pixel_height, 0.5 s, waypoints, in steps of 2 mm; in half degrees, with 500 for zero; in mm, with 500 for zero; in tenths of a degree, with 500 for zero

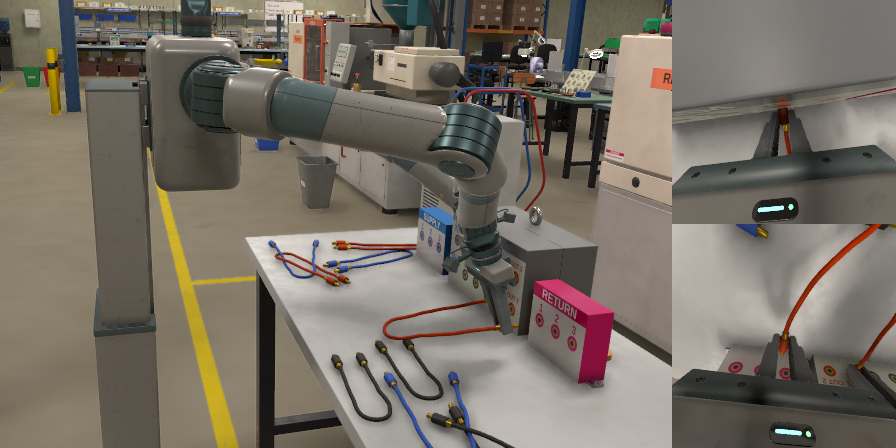R 381 614 1357, 33 94 10, -29 0 96, 17. L 403 635 1562, 31 95 10, 30 1 -95, 17. Base. Camera 1544, 1 28 96, 100 -3 0

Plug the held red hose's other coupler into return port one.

R504326464500500500483 L490298454501500496483 B501500500
